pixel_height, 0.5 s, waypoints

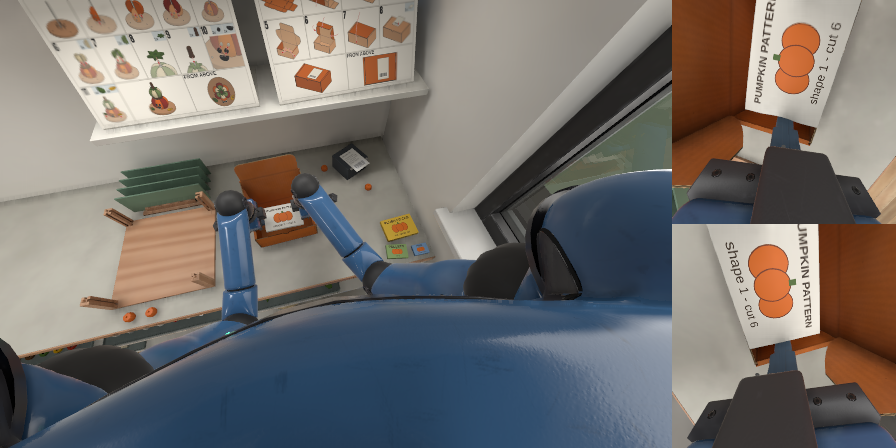R -113 717 409, -13 97 20, -27 -23 93, 0. L -270 715 363, 1 97 25, 27 24 -93, 0. Base. Camera 830, 0 89 45, 100 0 0

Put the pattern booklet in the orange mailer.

R303211113500499502501 L260222115501500500500 B500500500
